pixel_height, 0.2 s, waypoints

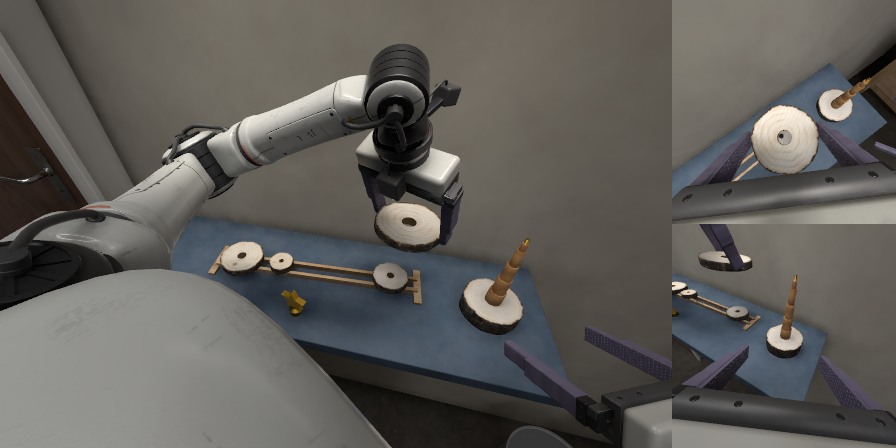R 329 418 217, -15 53 83, 98 0 17, 128. L 130 319 392, 26 91 31, 76 0 -66, 118. Base. Head 49 40. Camera 516, 0 64 77, 100 0 0

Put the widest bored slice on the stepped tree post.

R554344098500500500500 L443213220500510499490 B500500500
